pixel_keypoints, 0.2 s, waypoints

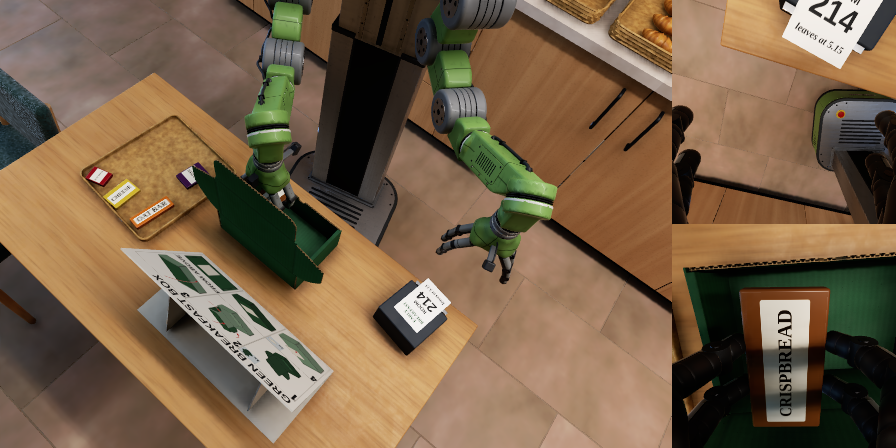R -157 -60 1099, -13 45 88, 74 64 -22, 52, tips 18 -33 147, 18 36 146, -18 35 146, -18 -33 146. L 304 75 1044, -12 47 88, -90 -42 10, 126, tips 18 74 147, 18 -74 147, -18 -74 147, -18 74 147. Base. Camera 1084, 12 -47 -88

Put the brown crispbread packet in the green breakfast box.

R447440489438470489455495490t500510498i500486497m500486497r500513497 L659513500606528500667570500 B500500500
